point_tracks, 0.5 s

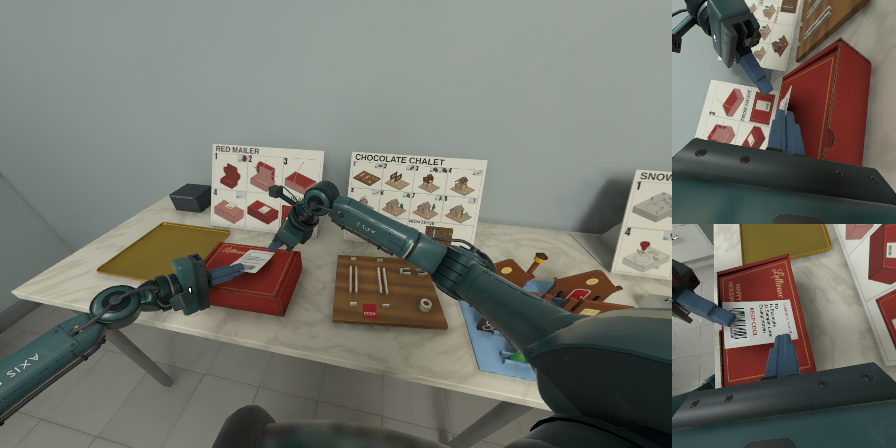R -161 57 585, -63 53 56, 17 -61 78, 0. L -234 109 534, 68 -17 72, -6 96 28, 0. Base. Camera 1315, 0 -81 -59
0: (298.2, 219.9, 0.518)
1: (271.8, 247.4, 0.577)
2: (274.8, 242.2, 0.593)
10: (177.5, 287.3, 0.448)
11: (237.1, 272.3, 0.537)
12: (236.6, 264.7, 0.532)
base: (0.000, 0.000, 0.000)

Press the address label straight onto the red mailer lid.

0: (280.9, 224.8, 0.537)
1: (256.9, 251.0, 0.596)
2: (260.2, 245.7, 0.612)
10: (178.5, 295.3, 0.453)
11: (237.4, 279.1, 0.542)
12: (236.9, 271.6, 0.536)
